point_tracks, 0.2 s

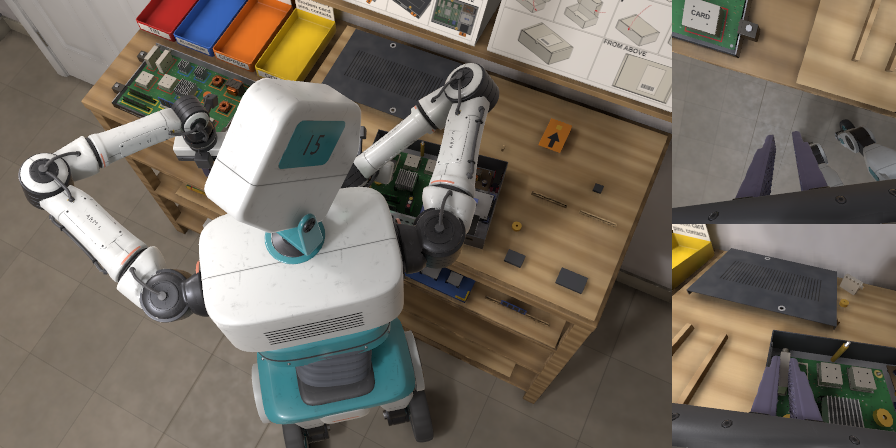R 109 -173 1634, 31 -30 90, 93 27 -24, 13. L -266 -105 1584, 10 44 89, 99 2 -12, 26. Base. Camera 1448, -10 -44 -89
0: (366.5, 162.2, 1.526)
1: (373.6, 149.8, 1.638)
2: (386.5, 153.1, 1.630)
10: (207.8, 150.8, 1.477)
11: (231.0, 178.5, 1.581)
12: (212.0, 178.3, 1.587)
base: (0.000, 0.000, 0.000)

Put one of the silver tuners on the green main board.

0: (366.6, 161.3, 1.523)
1: (370.6, 148.5, 1.637)
2: (389.4, 153.3, 1.626)
10: (207.9, 151.1, 1.477)
11: (231.1, 178.8, 1.581)
12: (212.1, 178.6, 1.587)
